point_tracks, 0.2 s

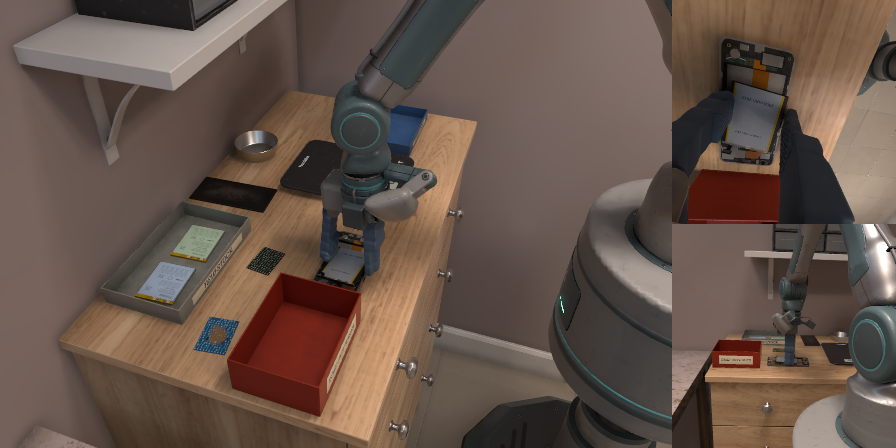R 49 60 884, 7 79 61, 90 21 -38, 56. Camera 1479, 0 -77 -64
0: (363.8, 198.1, 0.811)
1: (344.7, 256.2, 0.898)
2: (390.5, 267.9, 0.869)

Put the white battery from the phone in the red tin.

0: (363.4, 190.8, 0.805)
1: (344.7, 249.9, 0.893)
2: (389.7, 263.0, 0.861)
